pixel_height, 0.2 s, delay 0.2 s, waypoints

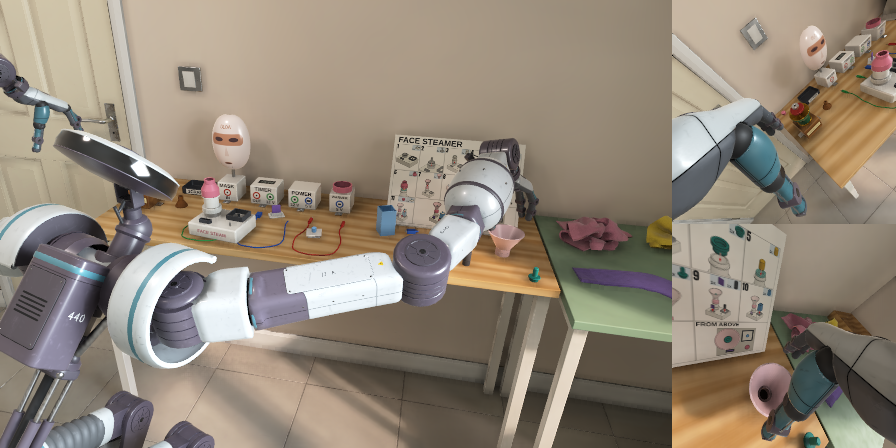R 518 607 1279, 2 100 1, 85 -2 53, 119, tips 21 -14 151, 34 130 154, 9 130 155. L -815 447 1419, 0 100 0, -47 0 -88, 119, tips 21 14 152, 30 -130 154, 6 -130 154. Base. Camera 722, 1 44 90, 100 -3 0

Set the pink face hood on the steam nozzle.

R506228084500499500500t500500500i500500500m500500500 L058140275 B500500500
